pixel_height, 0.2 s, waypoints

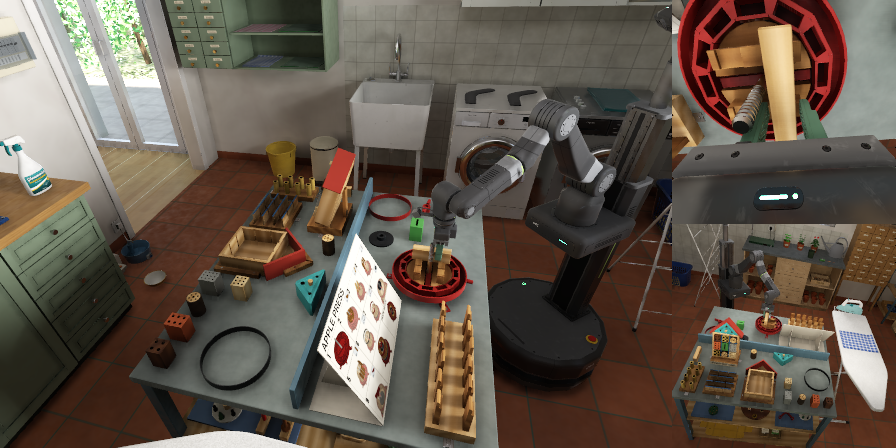R 311 861 996, 0 100 -1, 27 1 96, 38. Base. Camera 979, -2 59 81, 100 4 0

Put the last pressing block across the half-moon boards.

R440238175500499500500 B500500500
